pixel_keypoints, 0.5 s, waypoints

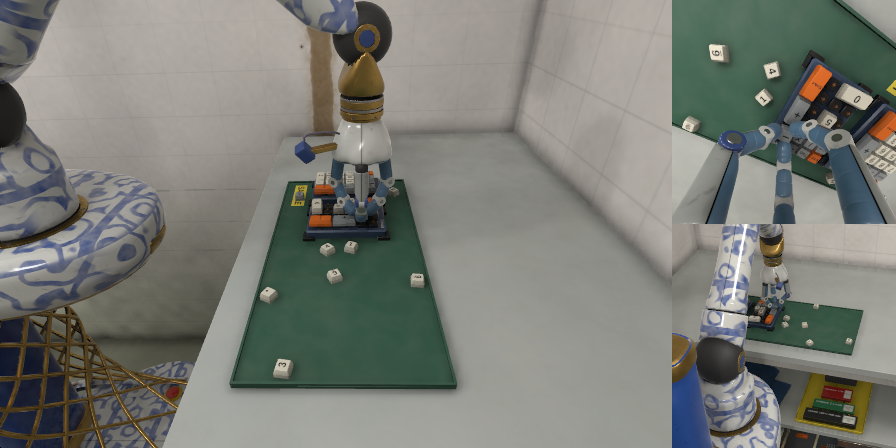R 40 -23 621, 3 85 53, 5 -53 85, 13, tips 0 -11 146, 14 8 146, -14 8 146. Base. Camera 372, -3 -84 -54

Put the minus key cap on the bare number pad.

R524364496524483492524465500t500498500i502501500m497501500
